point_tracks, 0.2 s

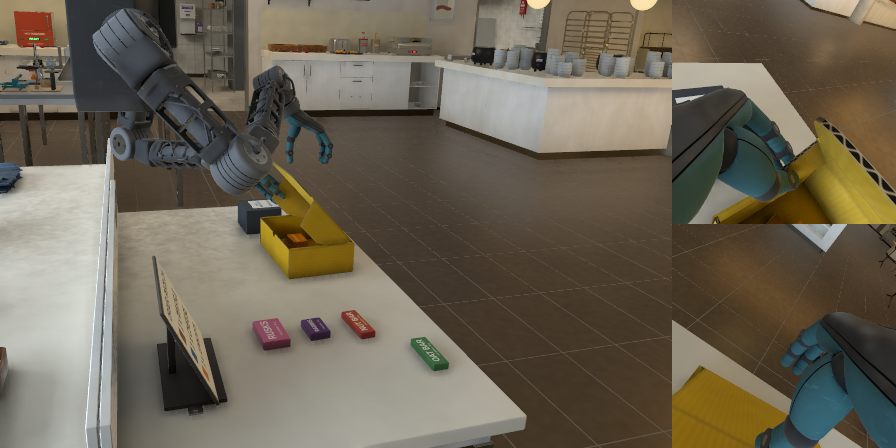R -79 -176 1666, -6 94 33, 93 -7 36, 72, tips 15 3 124, 21 90 125, 3 90 126, -13 91 122. L -154 -84 1775, 76 64 11, 1 17 -99, 0, tips 16 -38 124, 22 -53 125, 5 -53 125, -13 -50 121. Base. Camera 636, 4 -95 -32
0: (307.4, 112.0, 1.627)
1: (288.9, 157.6, 1.650)
2: (321.8, 156.5, 1.683)
3: (0.015, 0.003, 0.124)
4: (0.021, 0.090, 0.125)
5: (0.003, 0.090, 0.126)
6: (-0.013, 0.091, 0.122)
10: (247.8, 165.9, 1.761)
11: (280.3, 193.8, 1.765)
12: (280.9, 193.0, 1.785)
13: (0.016, -0.038, 0.124)
14: (0.022, -0.053, 0.125)
15: (0.005, -0.053, 0.125)
16: (-0.013, -0.050, 0.121)
base: (0.000, 0.000, 0.000)

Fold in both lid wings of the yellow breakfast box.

0: (304.9, 111.4, 1.637)
1: (287.0, 157.0, 1.657)
2: (319.4, 155.7, 1.692)
4: (0.021, 0.091, 0.125)
5: (0.004, 0.091, 0.126)
6: (-0.013, 0.091, 0.121)
10: (248.2, 166.7, 1.762)
11: (280.3, 195.0, 1.765)
12: (280.9, 194.2, 1.784)
13: (0.018, -0.055, 0.118)
14: (0.020, -0.044, 0.121)
15: (0.005, -0.047, 0.122)
16: (-0.012, -0.047, 0.119)
